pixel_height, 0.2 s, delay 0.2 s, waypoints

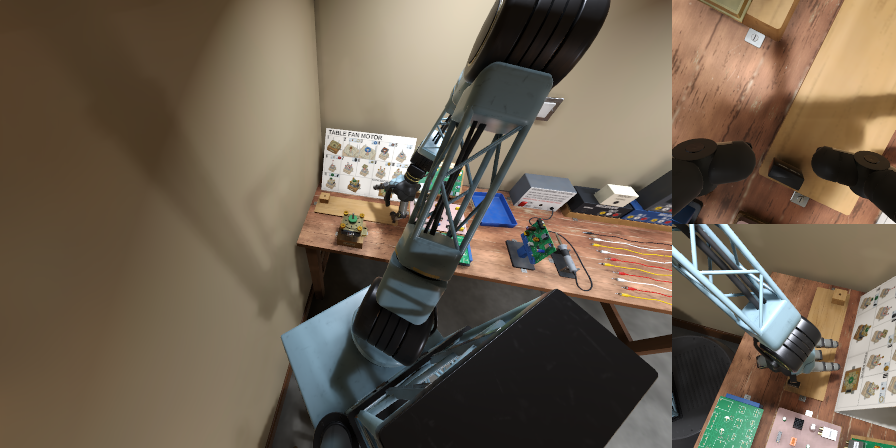R 232 737 636, -28 96 -4, -21 -2 98, 37, tips 0 -31 158, 30 125 157, 0 29 161, -30 121 160. Base. Camera 835, 0 80 60, 100 0 0

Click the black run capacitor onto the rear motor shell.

R394211070498546507501t500499500i500500500m500500500r500504496 B500500500
